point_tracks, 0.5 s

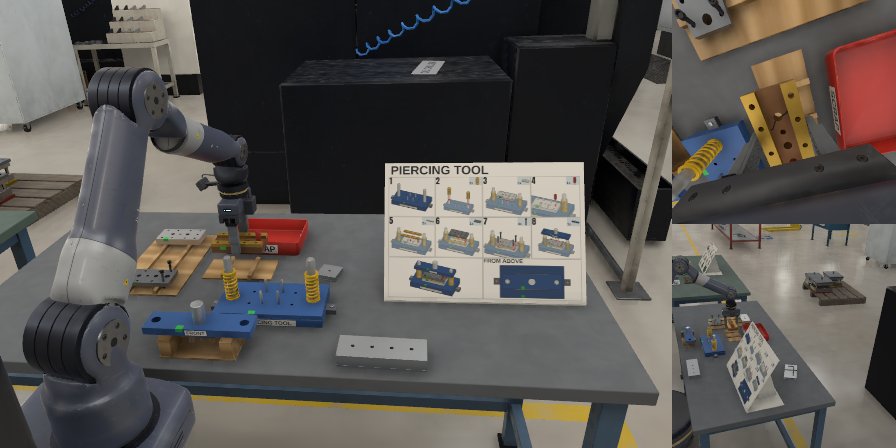R -226 42 1238, 4 90 43, 12 -43 90, 60. Base. Camera 650, -4 -90 -43
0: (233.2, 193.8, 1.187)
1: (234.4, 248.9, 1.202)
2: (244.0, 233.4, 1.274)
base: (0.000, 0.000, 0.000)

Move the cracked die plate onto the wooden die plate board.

0: (232.7, 205.4, 1.215)
1: (234.5, 258.0, 1.235)
2: (242.7, 244.1, 1.298)
